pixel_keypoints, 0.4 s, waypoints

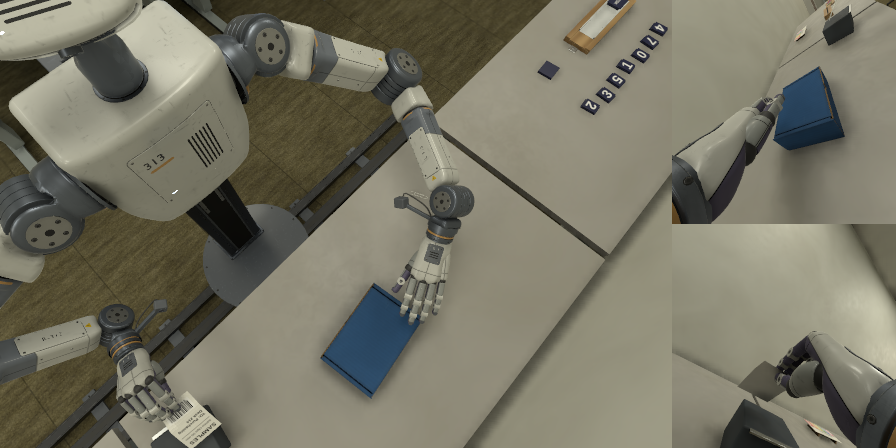R -327 365 773, 60 79 16, 26 0 -97, 0, tips 15 41 123, 21 52 125, 4 53 124, -12 49 121, -27 50 109. L 186 137 921, -6 55 84, 31 -79 53, 30, tips 56 -104 74, 27 -143 96, 4 -154 102, -18 -145 97, -40 -123 85. Base. Camera 1013, -2 -33 -94

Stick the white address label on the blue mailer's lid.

R344680512385739514386745514t501510496i499495497m500498499r500500500l500500500 L589548500578573498574595502t500500501i500500500r500500500l500500500 B500501500
